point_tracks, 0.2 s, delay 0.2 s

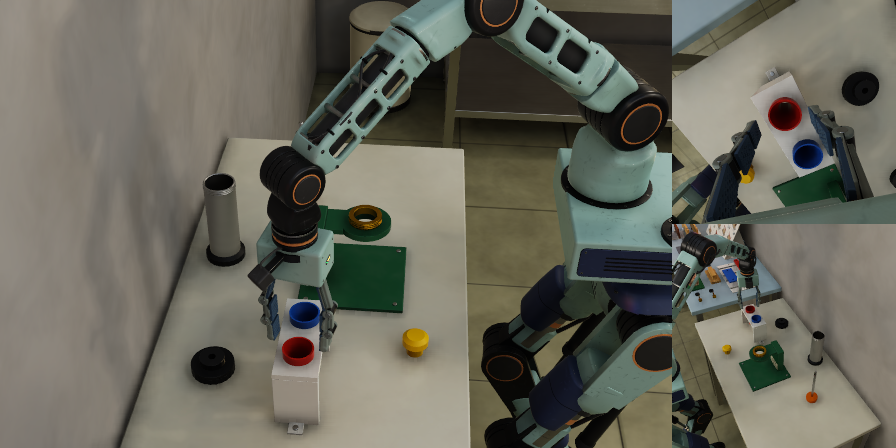R -55 161 1388, 1 79 61, -95 -18 25, 70. Base. Camera 1133, 0 -79 -61
0: (295.5, 269.4, 1.315)
1: (326.5, 336.6, 1.377)
2: (270.1, 323.8, 1.400)
base: (0.000, 0.000, 0.000)

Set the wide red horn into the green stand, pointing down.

0: (294.6, 272.7, 1.319)
1: (325.2, 339.8, 1.382)
2: (269.1, 326.8, 1.404)
